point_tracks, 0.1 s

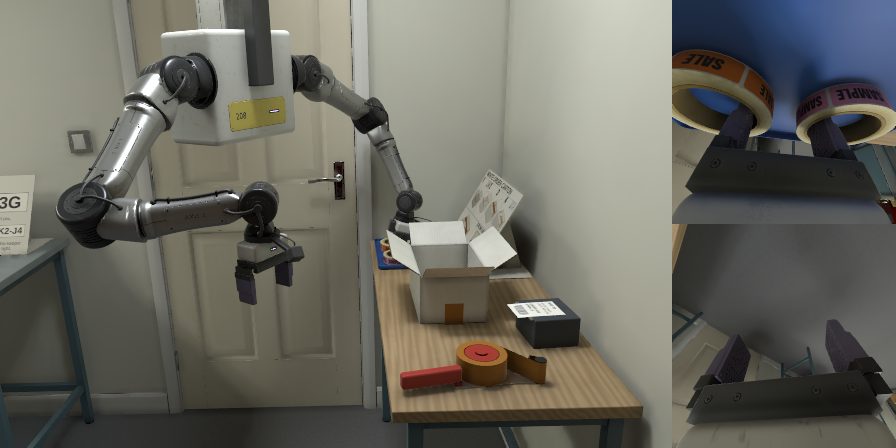R -138 126 1121, 4 96 28, -59 25 -77, 94. L 215 84 1997, -22 93 28, -2 28 -96, 70. Base. Camera 680, -4 -96 -28
0: (260.9, 228.9, 1.088)
1: (284.3, 277.5, 1.165)
2: (245.0, 296.8, 1.077)
10: (404.6, 214.9, 1.963)
11: (397.0, 251.0, 1.953)
12: (394.9, 242.8, 2.040)
base: (0.000, 0.000, 0.000)

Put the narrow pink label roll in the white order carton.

0: (260.9, 228.9, 1.088)
1: (284.4, 277.5, 1.165)
2: (245.1, 296.9, 1.078)
10: (404.6, 214.9, 1.963)
11: (396.5, 249.1, 1.973)
12: (395.4, 244.6, 2.020)
